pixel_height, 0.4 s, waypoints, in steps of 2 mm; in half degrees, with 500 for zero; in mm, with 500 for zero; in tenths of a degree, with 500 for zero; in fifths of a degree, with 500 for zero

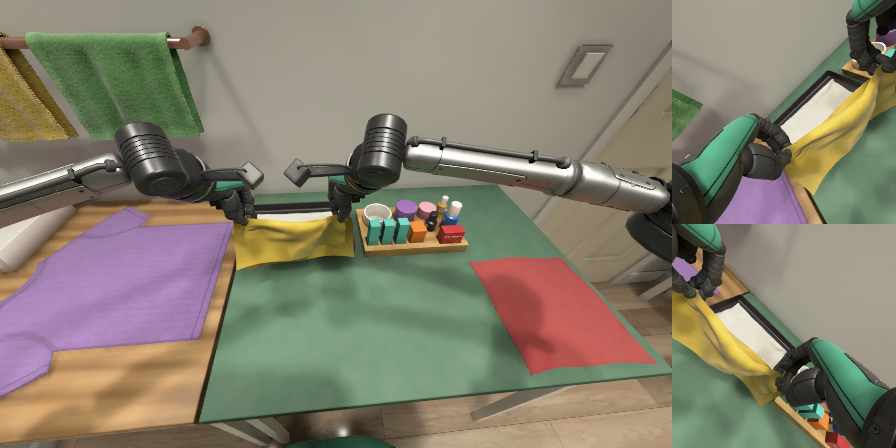R 15 335 364, 0 100 0, -27 0 96, 0, tips 17 45 121, 23 59 125, 5 56 124, -10 43 56, -22 42 51. L -181 338 349, 0 100 0, -8 0 -100, 0, tips 19 -50 120, 24 -61 126, 6 -52 123, -10 -43 56, -22 -42 51. Base. Head -5 36. Camera 1282, 1 70 72, 100 -1 0

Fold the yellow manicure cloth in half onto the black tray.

R339209472500500500500t501519491i498486495m500489494r500500500l501499500 L242214471500500500500t500485493i497517494m499508496r500500500l501500501 B500500500 E500500
